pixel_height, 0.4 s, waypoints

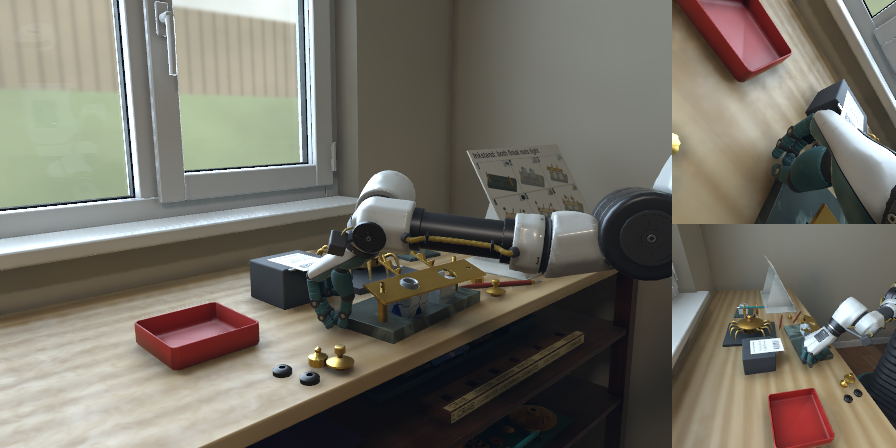R -5 297 804, 11 99 13, -82 2 57, 3, tips 15 37 125, 24 56 125, 5 55 125, -10 40 66, -21 39 60. Base. Camera 317, 0 18 98, 100 2 0

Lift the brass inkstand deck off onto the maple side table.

R336280082502506506563t500469499i500531500m500533500r500500500l500500500 B500500499
